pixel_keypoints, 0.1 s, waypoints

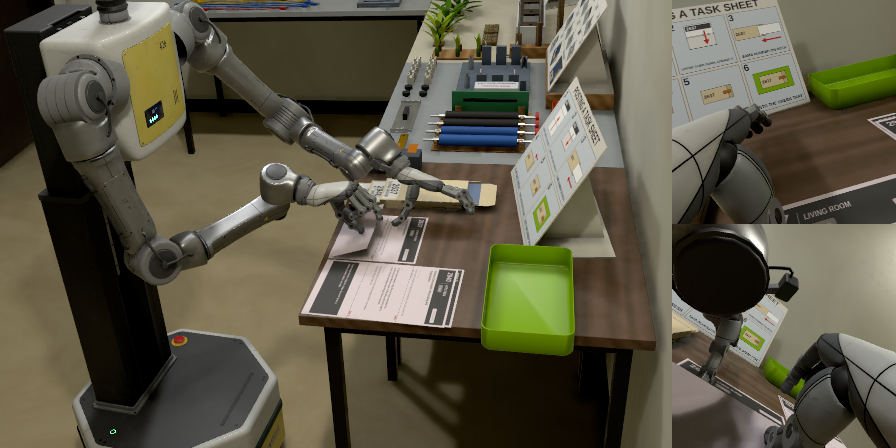R 75 -6 1905, 66 73 17, 67 -48 -56, 26, tips 14 22 134, 16 80 135, 7 47 81, -11 43 71. L 230 1 1961, 15 99 5, -96 13 24, 104, tips 6 40 114, 25 -143 112, 6 -143 112, -11 -143 108. Base. Camera 1000, -7 -87 -49

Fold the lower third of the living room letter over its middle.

R497437501524503502539487500t500500499i499500500m500499500r500500500 L587427501570506502621495501t500500500i500500500m500500500r499501500 B499500500
